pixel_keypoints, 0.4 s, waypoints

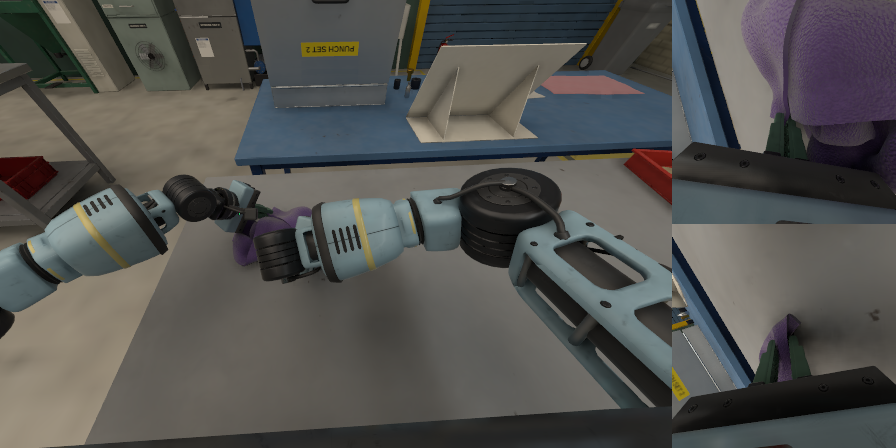R -34 40 577, 26 -3 97, -25 96 10, 16. L -185 -30 641, 44 9 90, -46 88 13, 3. Base. Head -3 48. Camera 479, 0 -67 -74

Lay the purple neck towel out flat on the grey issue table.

R467510432488500451484519446 L389449437424476450430460452 B500500500
